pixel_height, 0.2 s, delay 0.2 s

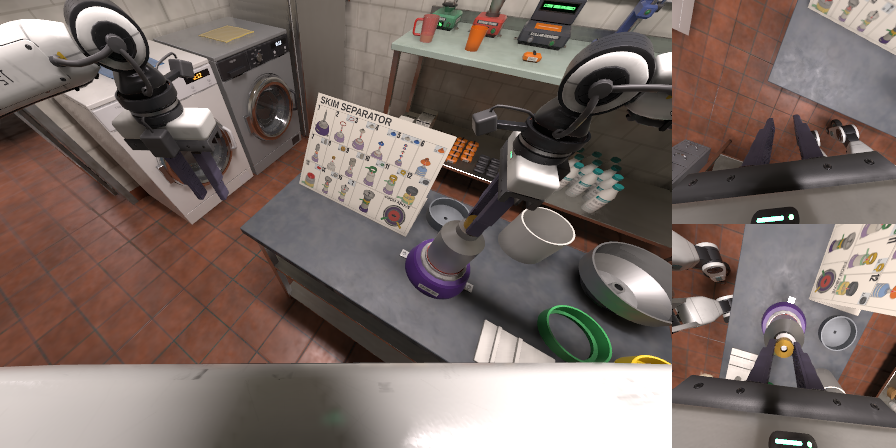R 277 358 261, 0 100 0, 42 0 91, 32. L -258 340 324, 0 100 1, 100 0 -3, 35. Base. Camera 589, 0 81 58, 100 0 0

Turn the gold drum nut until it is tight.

R475221231500500500512 L211191249 B500500500
